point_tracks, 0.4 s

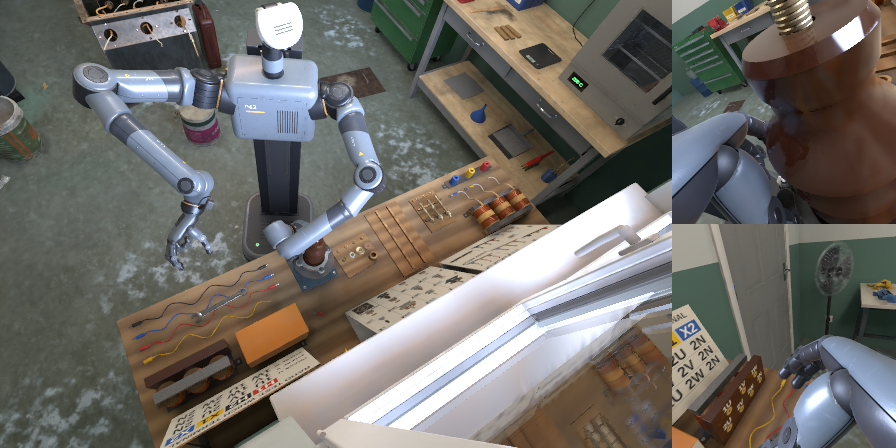R -419 99 1048, 26 85 46, -83 44 -34, 72, tips 17 2 124, 28 91 125, 6 91 124, -13 40 66. L -115 68 1344, 3 55 83, -50 73 -46, 11, tips 17 -27 107, 26 -66 109, 6 -44 74, -13 -40 67. Base. Camera 1344, 12 -46 -88
0: (174.1, 222.0, 0.993)
1: (207.9, 249.2, 1.064)
2: (177.9, 263.9, 1.032)
3: (0.017, 0.002, 0.124)
4: (0.028, 0.091, 0.125)
5: (0.006, 0.091, 0.124)
6: (-0.013, 0.040, 0.066)
10: (301.0, 223.6, 1.244)
11: (302.4, 244.2, 1.336)
12: (306.9, 237.9, 1.351)
13: (0.017, -0.027, 0.107)
14: (0.026, -0.066, 0.109)
15: (0.006, -0.044, 0.074)
16: (-0.013, -0.040, 0.067)
base: (0.000, 0.000, 0.000)

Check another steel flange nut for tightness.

0: (174.1, 221.9, 0.993)
1: (207.9, 249.1, 1.064)
2: (177.9, 263.8, 1.032)
3: (0.017, 0.003, 0.124)
4: (0.027, 0.091, 0.125)
10: (301.0, 223.7, 1.244)
11: (302.7, 243.9, 1.338)
12: (306.6, 238.3, 1.351)
13: (0.017, -0.030, 0.107)
14: (0.026, -0.062, 0.109)
